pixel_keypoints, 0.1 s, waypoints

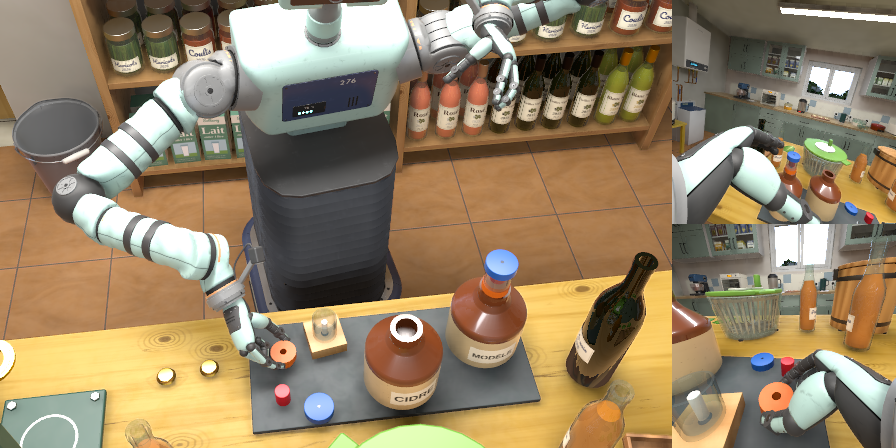R -89 209 1184, 73 50 47, -12 77 -63, 21, tips 13 15 104, 13 61 105, 5 37 56. L 213 -209 1128, -59 81 -3, -66 -47 58, 81, tips 13 10 103, 18 -89 104, 3 -89 105. Base. Camera 1085, -1 -63 -77

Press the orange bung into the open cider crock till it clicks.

R387638489448675486445696493t501517496i502485496m500500498 L680206500 B500500500
